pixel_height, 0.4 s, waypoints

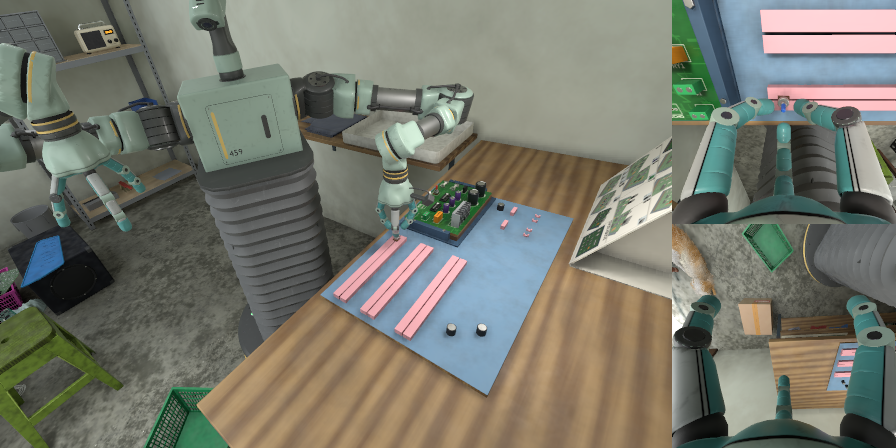R -469 306 531, 0 100 0, 96 0 28, 142, tips 0 -82 147, 71 41 147, -71 41 147. L 97 559 718, 0 100 0, -18 0 -98, 27, tips 0 21 146, 18 -11 147, -19 -11 146. Base. Camera 624, -7 59 80, 99 12 0

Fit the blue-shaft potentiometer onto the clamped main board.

R109208318 L395234037500501500499t500500501i501501500m500500501 B500500500
